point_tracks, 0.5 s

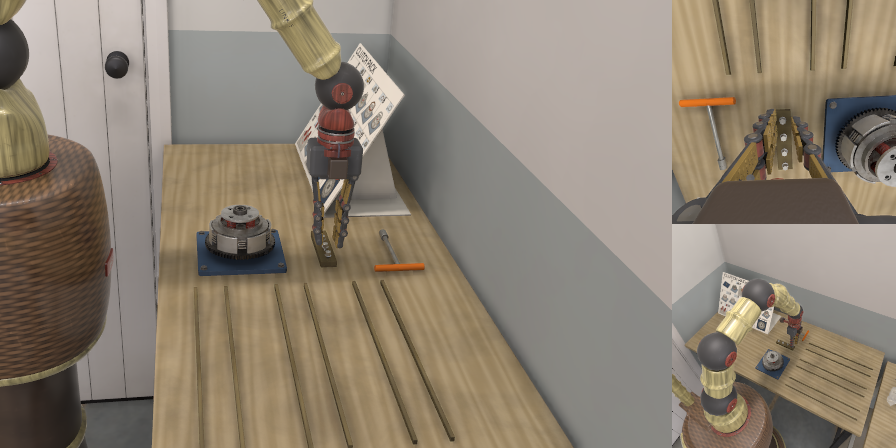R -13 17 1460, -7 90 44, -98 1 -18, 22. Base. Camera 1544, 6 -90 -44
0: (332.3, 172.0, 1.407)
1: (339.1, 232.3, 1.463)
2: (316.7, 232.6, 1.456)
base: (0.000, 0.000, 0.000)

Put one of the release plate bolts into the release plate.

0: (332.5, 185.0, 1.420)
1: (339.7, 244.2, 1.477)
2: (317.5, 244.9, 1.469)
